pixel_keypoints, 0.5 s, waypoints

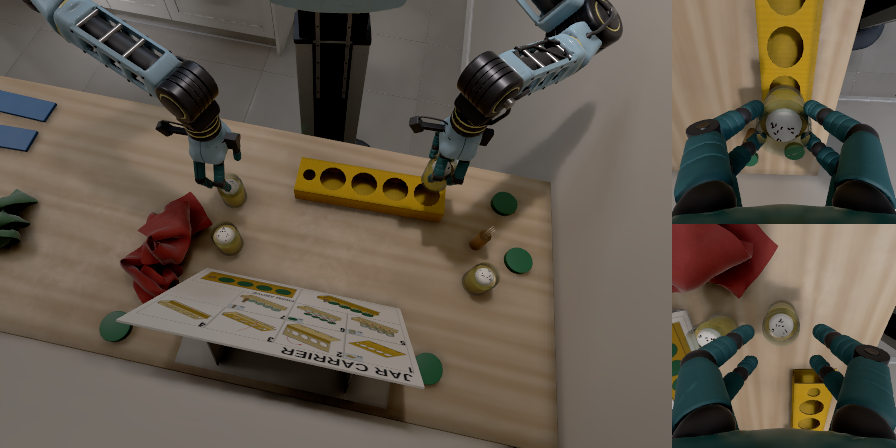R -230 -112 760, -4 39 92, 17 -91 39, 56, tips 19 -36 131, 19 36 131, -19 36 131, -19 -37 131. L 210 -113 733, -4 39 92, 16 -91 39, 37, tips 19 26 130, 19 -27 131, -19 -27 131, -19 26 130. Base. Camera 1648, 4 -39 -92

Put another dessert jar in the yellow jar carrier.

R380396586389467573399418574t500500500i500500500m500500500r500501500 L615387581597422565596448574t499482495i502530488m502531487r502471488 B500500500
